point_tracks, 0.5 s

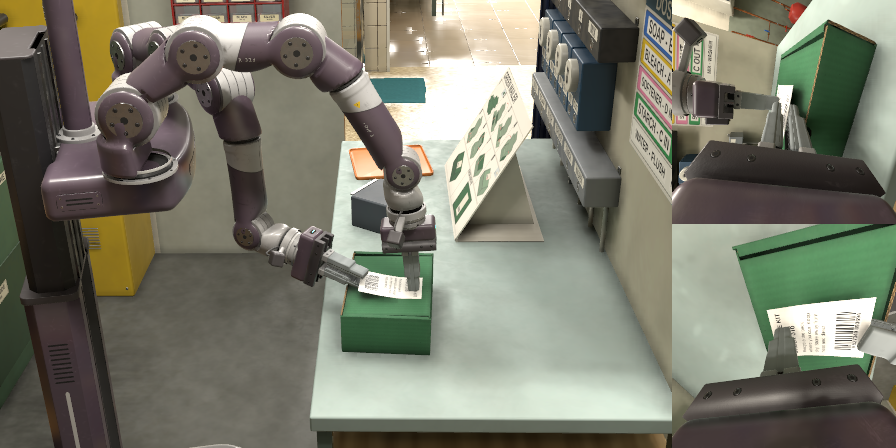R 141 105 1629, 12 90 43, -99 7 15, 0. L 42 97 1639, 88 38 -27, -23 86 46, 10. Base. Camera 909, -3 -90 -44
0: (406.6, 221.5, 1.578)
1: (418.0, 280.4, 1.627)
2: (407.0, 281.0, 1.630)
10: (300.4, 250.2, 1.672)
11: (355.7, 282.8, 1.646)
12: (359.8, 269.0, 1.632)
base: (0.000, 0.000, 0.000)

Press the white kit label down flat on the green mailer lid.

0: (404.8, 219.1, 1.576)
1: (416.3, 278.2, 1.626)
2: (405.3, 278.8, 1.629)
10: (288.4, 237.0, 1.706)
11: (342.5, 268.5, 1.680)
12: (346.2, 255.4, 1.667)
